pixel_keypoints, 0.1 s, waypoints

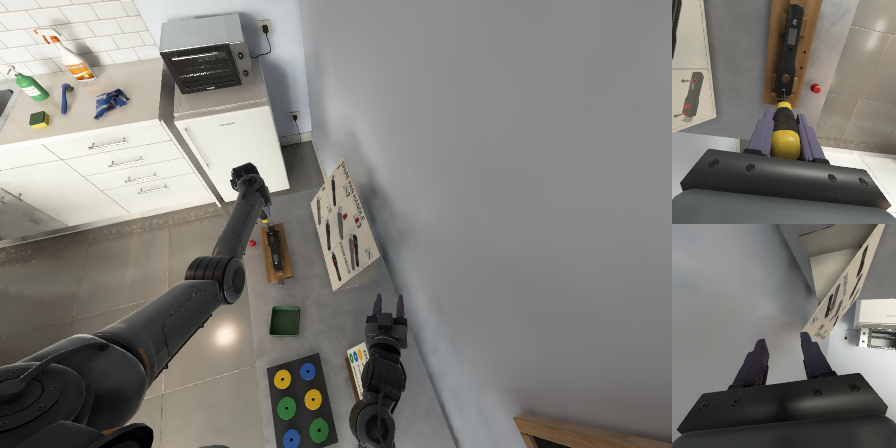R 144 205 704, 24 -52 82, -95 4 31, 46. L -270 -39 967, -1 49 87, -97 20 -13, 30. Base. Camera 1012, 0 -50 -87

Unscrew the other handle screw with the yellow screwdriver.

R548672501565614500540612500 L418454501423485502429481501 B500500500
